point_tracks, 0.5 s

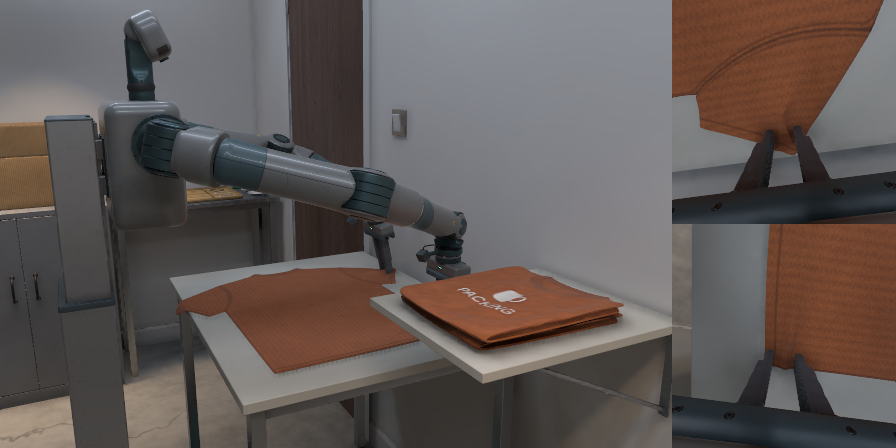R 285 254 1528, 2 97 22, -41 -20 89, 31. L 168 147 1990, 20 93 30, -41 -20 89, 31. Base. Camera 1411, -1 -97 -23
0: (446.8, 277.3, 1.501)
1: (451.5, 325.2, 1.505)
2: (440.1, 318.4, 1.551)
10: (378.5, 233.8, 1.954)
11: (381.4, 265.0, 2.012)
12: (388.8, 269.0, 1.967)
base: (0.000, 0.000, 0.000)

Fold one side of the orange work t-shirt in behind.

0: (445.0, 278.3, 1.508)
1: (448.6, 325.4, 1.516)
2: (439.3, 319.7, 1.554)
10: (376.8, 235.2, 1.953)
11: (380.4, 266.7, 2.007)
12: (386.5, 270.0, 1.970)
